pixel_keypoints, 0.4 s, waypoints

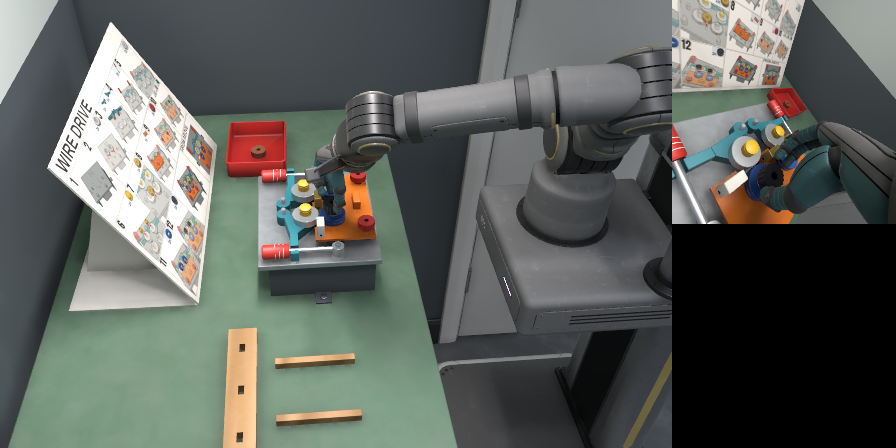R -6 -40 1013, -1 76 65, -36 -61 71, 34, tips 12 16 104, 20 62 105, 5 63 105. Base. Camera 1583, 0 -76 -66

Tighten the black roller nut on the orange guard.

R496359499514463515478458483t500500500i500500500m500500500 B500500500
